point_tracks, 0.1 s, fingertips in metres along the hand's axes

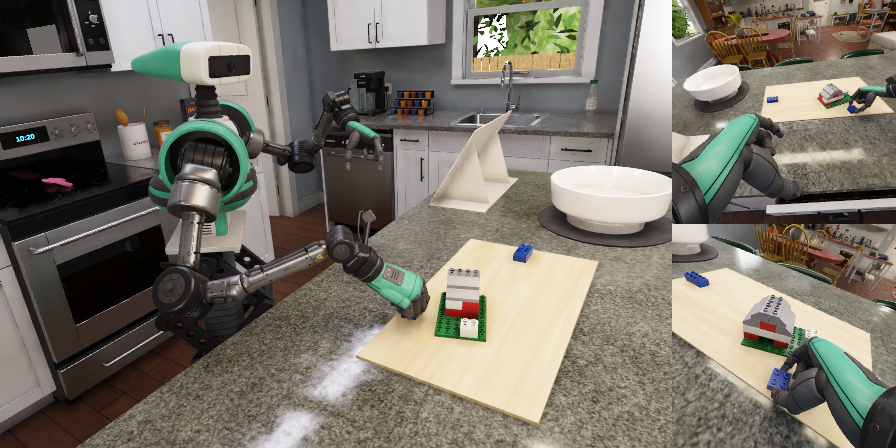R 153 173 958, 23 70 67, 91 9 -40, 14, tips 15 26 124, 15 67 125, 6 43 74, -10 41 66, -21 40 59. L 76 -157 1268, -9 99 -11, -94 -5 33, 51, tips 15 -2 124, 15 -92 125, 6 -43 74, -10 -40 66, -21 -39 60. Base. Camera 1468, -7 -93 -36
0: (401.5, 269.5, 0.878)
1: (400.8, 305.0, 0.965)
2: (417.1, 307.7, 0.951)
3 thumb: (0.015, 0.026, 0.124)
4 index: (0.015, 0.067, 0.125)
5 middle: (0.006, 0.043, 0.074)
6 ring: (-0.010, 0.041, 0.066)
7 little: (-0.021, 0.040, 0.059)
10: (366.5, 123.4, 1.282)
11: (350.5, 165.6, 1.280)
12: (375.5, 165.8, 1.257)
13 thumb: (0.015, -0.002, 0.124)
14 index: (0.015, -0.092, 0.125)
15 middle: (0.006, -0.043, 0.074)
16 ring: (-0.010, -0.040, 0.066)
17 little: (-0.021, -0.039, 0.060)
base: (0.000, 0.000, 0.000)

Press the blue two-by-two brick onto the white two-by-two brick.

0: (401.5, 269.5, 0.878)
1: (404.2, 305.6, 0.962)
2: (413.6, 307.2, 0.954)
3 thumb: (0.020, 0.067, 0.105)
4 index: (0.022, 0.028, 0.105)
5 middle: (0.006, 0.043, 0.071)
6 ring: (-0.010, 0.041, 0.063)
7 little: (-0.020, 0.040, 0.056)
10: (366.6, 123.5, 1.282)
11: (350.5, 165.6, 1.280)
12: (375.5, 165.8, 1.257)
14 index: (0.015, -0.091, 0.125)
15 middle: (0.006, -0.044, 0.073)
16 ring: (-0.010, -0.040, 0.067)
